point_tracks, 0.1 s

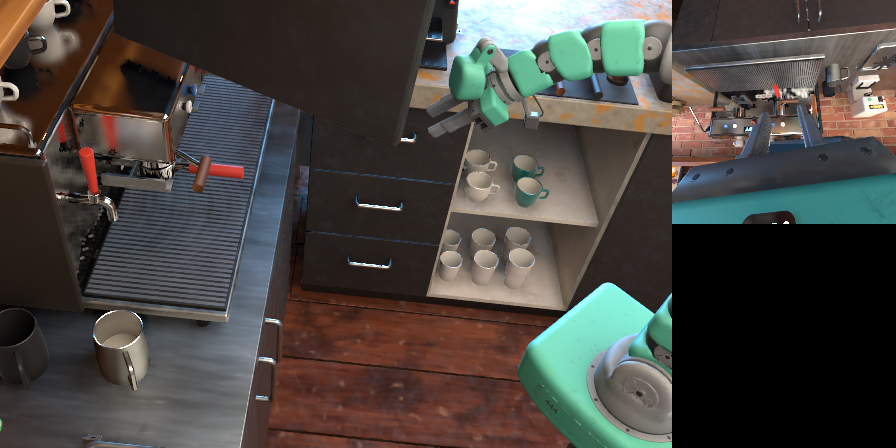R 169 -176 1269, -77 36 53, -3 81 -59, 37. Camera 1128, 8 -70 -71
0: (497.9, 86.7, 1.206)
1: (434.2, 106.8, 1.286)
2: (436.0, 131.3, 1.253)

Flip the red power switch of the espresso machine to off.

0: (477.9, 81.2, 1.243)
1: (415.6, 96.8, 1.319)
2: (414.2, 116.1, 1.290)
